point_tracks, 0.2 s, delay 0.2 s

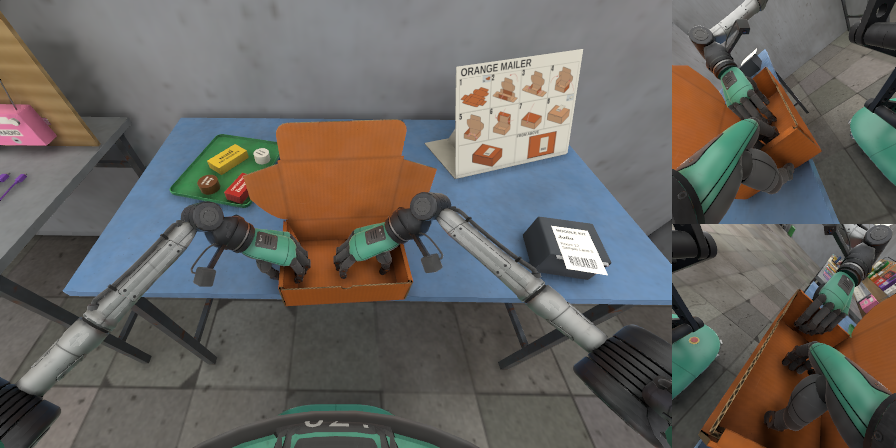R 62 107 636, -1 63 78, -100 4 -5, 74, tips 15 3 124, 21 92 125, 4 91 125, -13 93 122, -28 94 108. L -108 116 612, 7 63 77, -100 8 2, 18, tips 15 -37 122, 21 -69 125, 4 -70 125, -12 -70 121, -27 -67 109. Base. Head 0 48. Camera 577, 0 -63 -77
0: (368.0, 239.3, 0.543)
1: (383.0, 269.5, 0.638)
2: (341.7, 271.3, 0.634)
3: (0.015, 0.003, 0.124)
4: (0.021, 0.092, 0.125)
5: (0.004, 0.091, 0.125)
6: (-0.013, 0.093, 0.122)
7: (-0.028, 0.094, 0.108)
10: (272.2, 244.4, 0.520)
11: (276.8, 276.9, 0.613)
12: (294.1, 275.6, 0.612)
13: (0.015, -0.037, 0.122)
14: (0.021, -0.069, 0.125)
15: (0.004, -0.070, 0.125)
16: (-0.012, -0.070, 0.121)
17: (-0.027, -0.067, 0.109)
base: (0.000, 0.000, 0.000)
head: (-0.001, 0.836)

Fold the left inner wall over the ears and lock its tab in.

0: (369.2, 242.5, 0.550)
1: (379.5, 272.5, 0.646)
2: (344.7, 273.7, 0.640)
3: (0.013, 0.009, 0.125)
4: (0.021, 0.091, 0.125)
5: (0.004, 0.092, 0.126)
7: (-0.028, 0.093, 0.108)
10: (274.2, 244.1, 0.521)
11: (282.5, 276.3, 0.614)
12: (291.6, 275.7, 0.613)
13: (0.018, -0.060, 0.112)
14: (0.020, -0.050, 0.119)
15: (0.004, -0.060, 0.122)
16: (-0.012, -0.066, 0.121)
17: (-0.027, -0.066, 0.109)
head: (-0.001, 0.834)
